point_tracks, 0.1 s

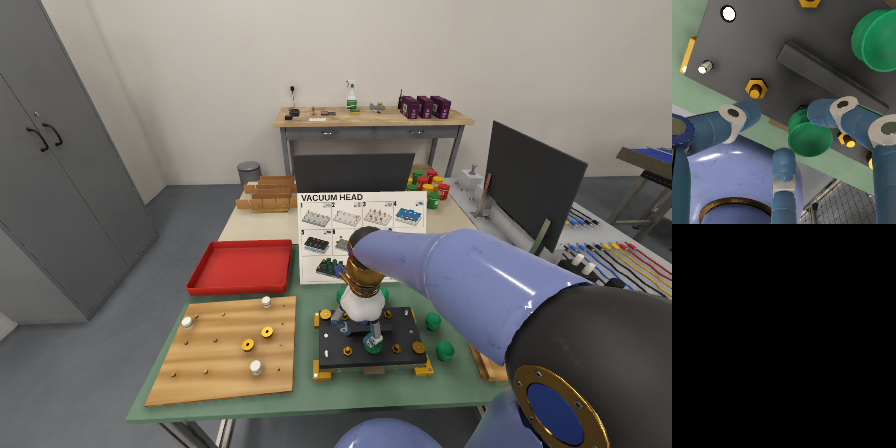R 54 243 590, -1 81 59, 100 -3 6, 38, tips 0 -27 146, 23 14 146, -23 14 147. Base. Head -3 36. Camera 664, 0 -81 -58
0: (362.3, 295.1, 0.519)
1: (345.9, 329.1, 0.588)
2: (370.9, 327.8, 0.591)
3: (0.000, -0.027, 0.146)
4: (0.023, 0.014, 0.146)
5: (-0.023, 0.014, 0.147)
base: (0.000, 0.000, 0.000)
head: (-0.050, 0.624)

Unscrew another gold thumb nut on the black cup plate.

0: (387.0, 296.4, 0.517)
1: (368.6, 325.6, 0.596)
2: (393.3, 333.9, 0.579)
3: (0.000, -0.026, 0.146)
5: (-0.024, 0.014, 0.147)
